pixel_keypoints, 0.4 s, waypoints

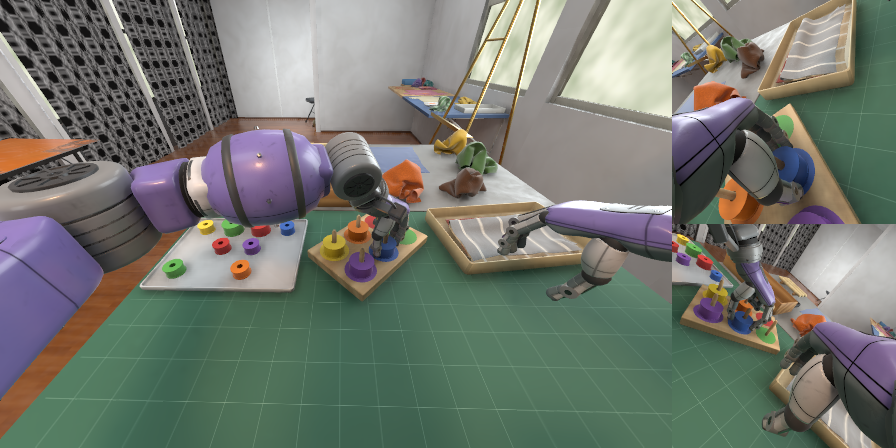R 274 61 315, -7 68 73, -36 -69 62, 60, tips 15 9 125, 21 84 125, 4 84 125, -13 85 122. L 106 42 470, 0 80 60, -73 41 -55, 40, tips 15 -16 124, 24 -70 125, 6 -73 125, -11 -43 56. Base. Head 0 37. Camera 361, 0 -80 -60

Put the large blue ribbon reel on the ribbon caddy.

Rt500500500i500500500m500500500r500500500 L558454500539540496559518503t500501500i500498500m500498500r500500500 B500500500 E500500
